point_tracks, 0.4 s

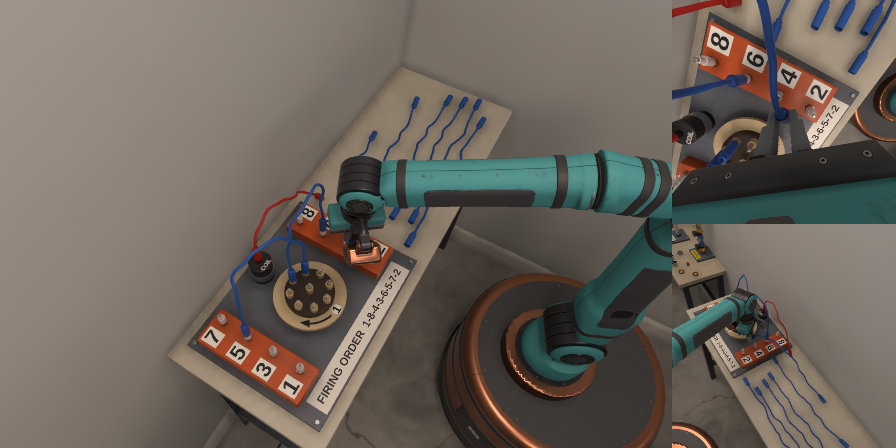R 36 26 1032, -4 43 90, 99 -10 9, 16. Camera 1014, 2 -54 -84
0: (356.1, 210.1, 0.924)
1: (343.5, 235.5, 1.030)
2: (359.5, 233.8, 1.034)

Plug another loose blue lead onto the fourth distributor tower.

0: (341.4, 273.5, 0.853)
1: (321.5, 274.6, 0.966)
2: (330.1, 270.6, 0.971)
